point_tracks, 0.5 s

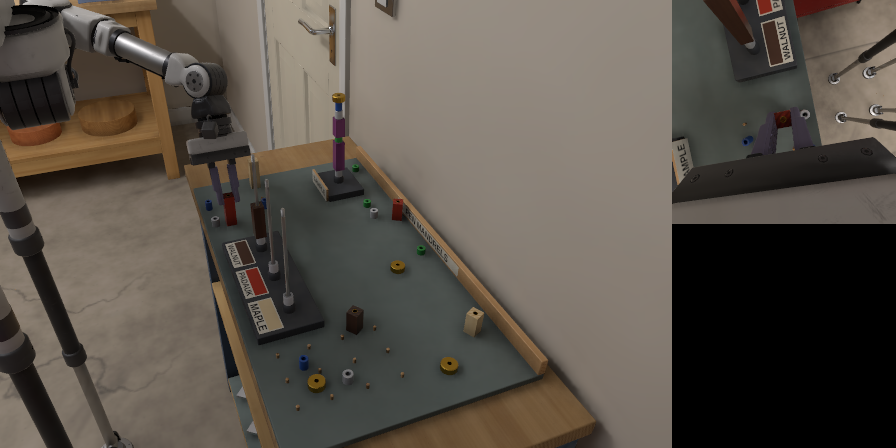R -210 -52 1122, 16 97 19, -93 21 -29, 19. Base. Camera 685, 0 -81 -58
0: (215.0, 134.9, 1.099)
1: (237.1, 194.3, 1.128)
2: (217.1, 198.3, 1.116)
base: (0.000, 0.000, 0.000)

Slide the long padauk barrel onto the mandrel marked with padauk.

0: (212.9, 117.1, 1.078)
1: (230.4, 179.2, 1.103)
2: (219.7, 181.1, 1.098)
